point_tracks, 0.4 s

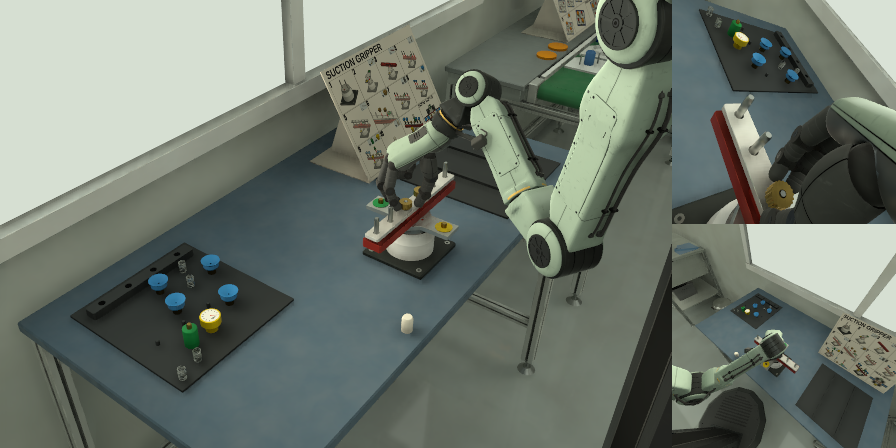R 147 -49 1408, 0 82 58, -100 3 -3, 26, tips 20 34 149, 31 79 150, 8 79 150, -13 48 80. Base. Camera 916, -1 -82 -57
0: (410.2, 147.5, 1.339)
1: (417.8, 198.7, 1.409)
2: (395.7, 199.3, 1.407)
3: (0.020, 0.034, 0.149)
4: (0.031, 0.079, 0.150)
5: (0.008, 0.079, 0.150)
6: (-0.013, 0.048, 0.080)
base: (0.000, 0.000, 0.000)

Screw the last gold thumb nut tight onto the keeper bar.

0: (410.2, 147.7, 1.339)
1: (412.1, 199.1, 1.408)
2: (401.3, 199.3, 1.408)
3: (0.023, 0.059, 0.140)
4: (0.029, 0.067, 0.146)
5: (0.007, 0.067, 0.144)
6: (-0.013, 0.048, 0.076)
